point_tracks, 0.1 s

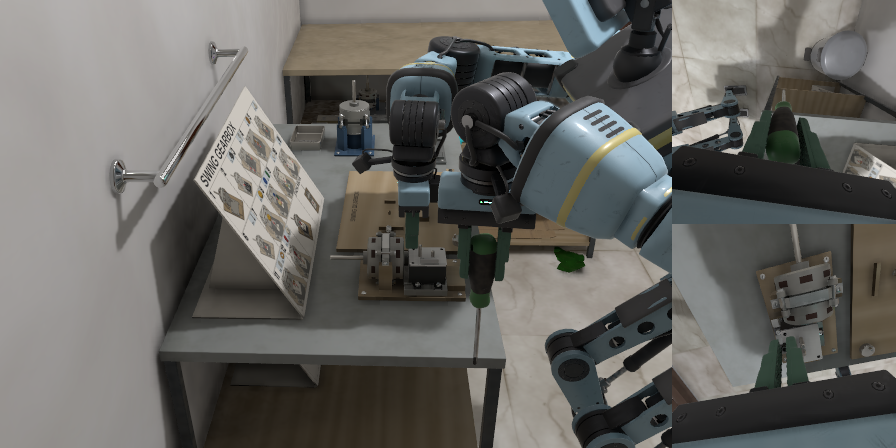R 128 25 1144, 4 86 51, 7 -51 85, 8. L 182 55 847, 5 86 51, -98 -7 20, 31. Base. Camera 721, -3 -86 -51
0: (412.4, 173.8, 1.082)
1: (410.9, 242.0, 1.132)
2: (410.5, 233.2, 1.155)
10: (487.5, 181.0, 0.786)
11: (460.1, 265.2, 0.852)
12: (502.2, 268.5, 0.842)
base: (0.000, 0.000, 0.000)

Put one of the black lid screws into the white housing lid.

0: (411.7, 183.3, 1.090)
1: (410.0, 249.5, 1.143)
2: (409.8, 243.1, 1.160)
10: (487.5, 180.6, 0.786)
11: (472.9, 265.8, 0.849)
12: (489.2, 267.1, 0.845)
